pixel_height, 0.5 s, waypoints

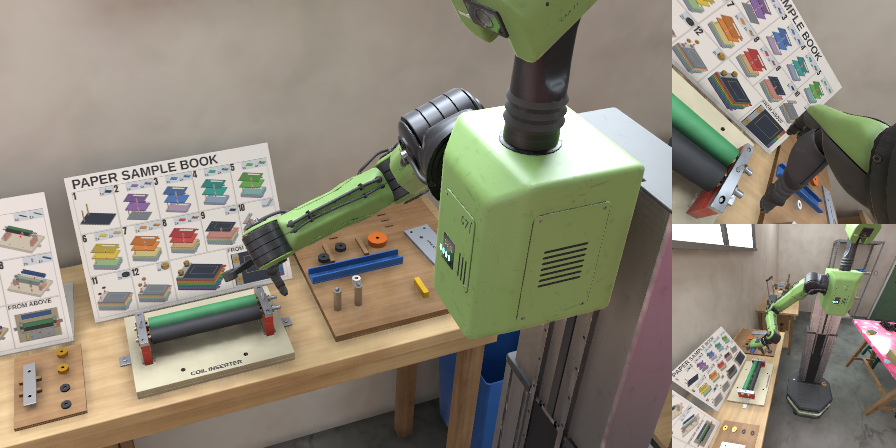R -133 926 1146, 22 94 27, -34 -19 92, 70, tips 15 -12 123, 15 103 125, 6 43 74, -10 40 66. Base. Camera 1052, -1 58 81, 100 1 0

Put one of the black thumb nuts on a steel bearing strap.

R284258126507496506488t500512501i500492501m500500500r500500500 B500500500
